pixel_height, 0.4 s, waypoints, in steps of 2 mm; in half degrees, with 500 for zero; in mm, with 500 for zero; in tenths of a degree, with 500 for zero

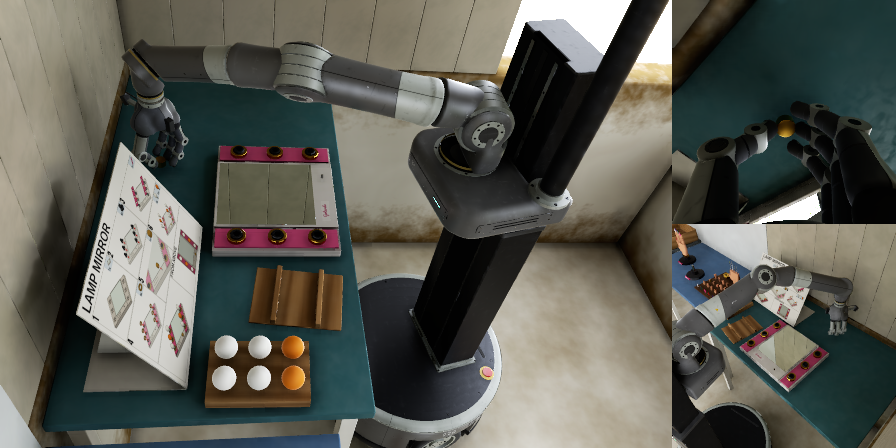R -341 1036 1144, 0 100 0, 59 0 80, 22, tips 0 -21 174, 30 17 176, 0 25 178, -30 16 176. Base. Camera 1923, 8 73 68, 99 -11 0

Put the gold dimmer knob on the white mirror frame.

R188156451500500499485t500506498i500499500m500490497r500499500 B500500500
